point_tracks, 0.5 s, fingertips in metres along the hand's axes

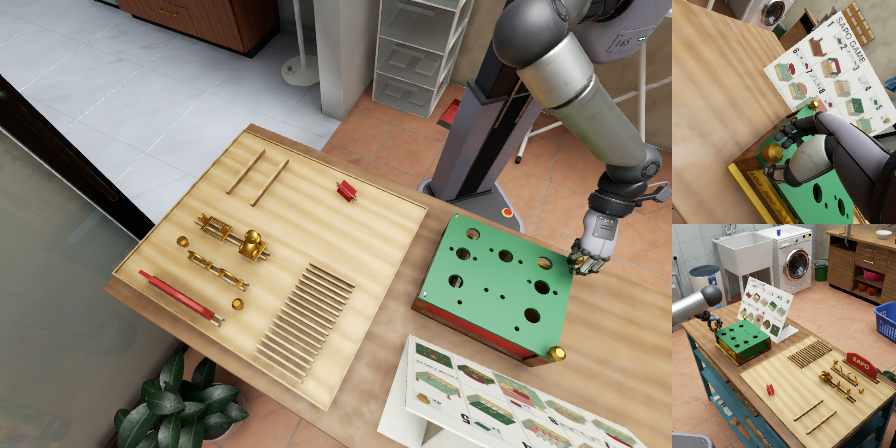R 481 68 668, 3 47 88, -30 85 -44, 31, tips 10 16 104, 21 60 105, 3 61 105, -9 34 51. Base. Camera 748, -3 -48 -88
0: (620.5, 229.9, 0.562)
1: (576.8, 246.0, 0.679)
2: (577.4, 269.0, 0.657)
3 thumb: (0.010, 0.016, 0.104)
4 index: (0.021, 0.060, 0.105)
5 middle: (0.003, 0.061, 0.105)
6 ring: (-0.009, 0.034, 0.051)
base: (0.000, 0.000, 0.000)

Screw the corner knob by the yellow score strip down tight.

0: (620.7, 227.8, 0.563)
1: (567.2, 245.8, 0.679)
2: (588.3, 266.2, 0.658)
3 thumb: (0.012, 0.017, 0.105)
4 index: (0.020, 0.061, 0.105)
5 middle: (0.005, 0.061, 0.105)
6 ring: (-0.008, 0.034, 0.055)
